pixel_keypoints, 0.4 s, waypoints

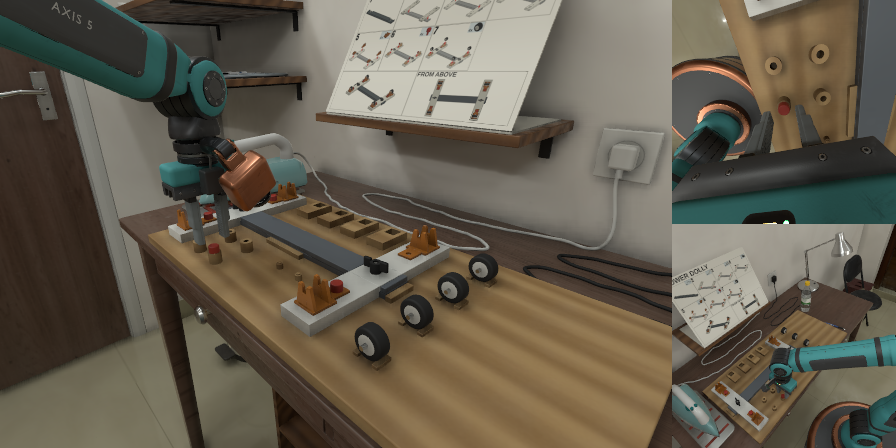R -204 14 640, 2 93 38, 74 -27 62, 32. Camera 1084, -2 -92 -38

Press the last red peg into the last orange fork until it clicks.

R365417509
